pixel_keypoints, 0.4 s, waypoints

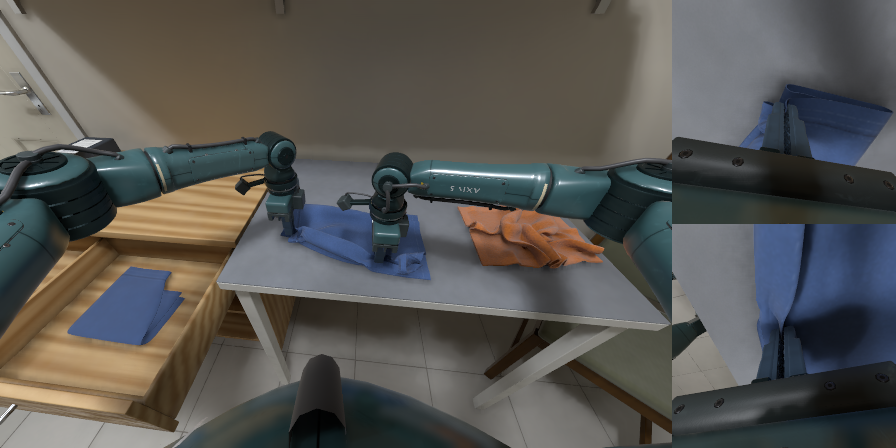R 98 72 540, 1 75 67, 10 -66 74, 4. L -118 12 601, 0 75 67, 10 -66 74, 3. Base. Head -3 41. Camera 607, 0 -75 -66

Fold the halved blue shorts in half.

R549484492542550498542541489 L445445497453502493452508502
